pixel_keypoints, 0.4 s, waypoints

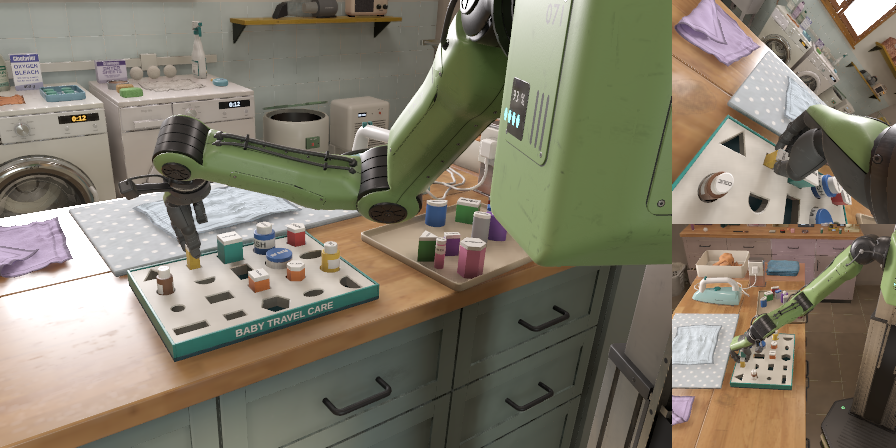R -233 36 946, 14 88 46, -41 -37 83, 14, tips 14 32 125, 24 61 126, 6 62 125, -10 43 56. Base. Camera 467, 2 -92 -39

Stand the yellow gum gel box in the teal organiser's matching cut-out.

R332412483354523482348507490t500496500i500506500m500505500r500499503 B500500500
